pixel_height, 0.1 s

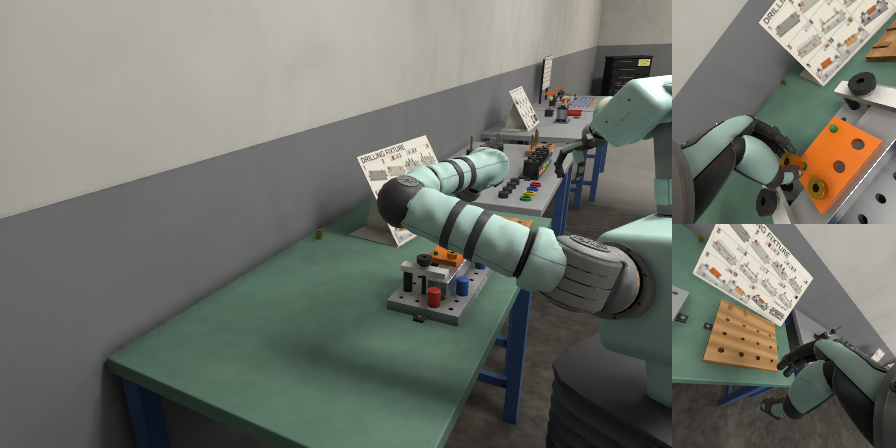R 624 363 1299, 0 100 1, -38 -1 93, 40, tips 13 13 104, 20 66 105, 5 66 105. L 245 433 1100, -1 100 1, 79 1 -61, 16, tips 13 -24 104, 20 -51 105, 5 -54 105. Base. Camera 589, -1 34 94, 100 4 0

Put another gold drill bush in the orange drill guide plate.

R568175227500500500501t500500500i500500500m500500500 L455232144500500499485t501489497i499504499m500507497 B500500500
